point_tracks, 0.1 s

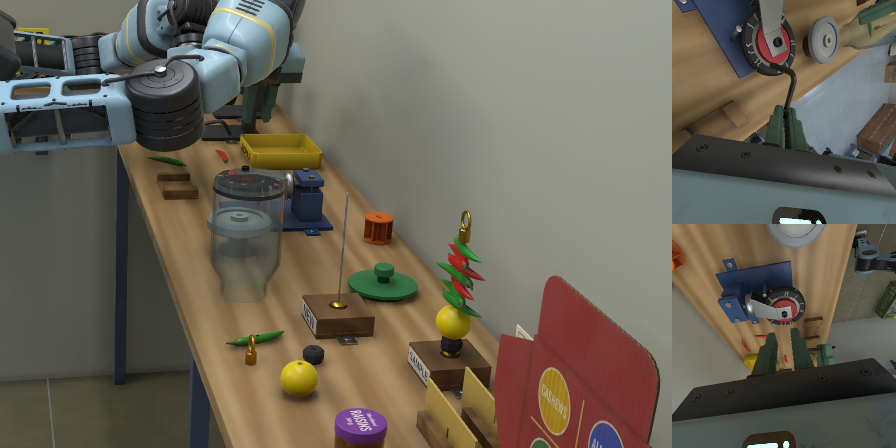R -128 -179 1811, -19 76 63, -93 6 -36, 20. L -241 -170 1905, 4 97 -25, -32 -22 -92, 5. Base. Camera 643, 8 -94 -33
0: (267.3, 49.3, 1.736)
1: (267.4, 112.3, 1.819)
2: (243.8, 112.8, 1.804)
10: (192.5, 57.3, 1.935)
11: (189.9, 120.7, 1.894)
12: (196.4, 125.2, 1.917)
base: (0.000, 0.000, 0.000)

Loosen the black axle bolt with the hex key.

10: (198.9, 64.0, 1.936)
11: (198.9, 120.8, 1.876)
12: (201.5, 126.8, 1.894)
